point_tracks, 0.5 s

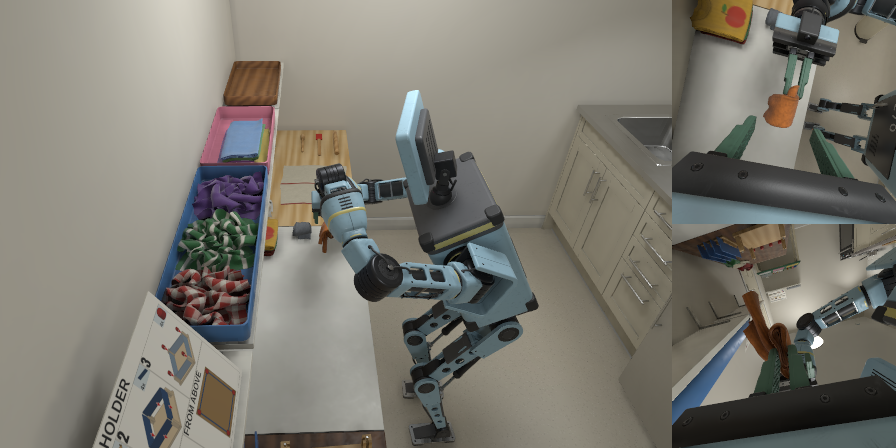R -13 -6 1614, 4 55 -83, 100 -2 3, 13. L -17 -16 1521, -2 53 85, 100 -2 4, 75. Base. Camera 1348, 2 -78 -62
0: (330.0, 202.4, 1.714)
1: (326.2, 221.4, 1.613)
2: (336.1, 221.2, 1.614)
10: (329.9, 195.6, 1.419)
11: (344.8, 217.6, 1.523)
12: (314.0, 218.3, 1.519)
base: (0.000, 0.000, 0.000)

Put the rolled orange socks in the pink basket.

0: (330.0, 203.5, 1.717)
1: (326.4, 222.0, 1.615)
2: (335.9, 221.7, 1.616)
10: (329.7, 190.7, 1.437)
11: (344.6, 216.7, 1.532)
12: (314.0, 217.4, 1.528)
base: (0.000, 0.000, -0.001)
